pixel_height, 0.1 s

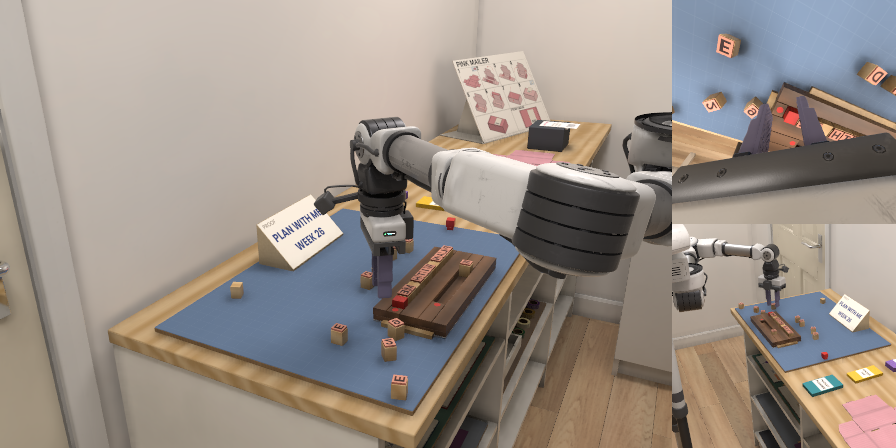R 61 423 836, 1 100 1, -13 -1 99, 31. Base. Camera 498, -1 36 93, 100 2 0

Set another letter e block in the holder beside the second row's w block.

R363290075499453500500
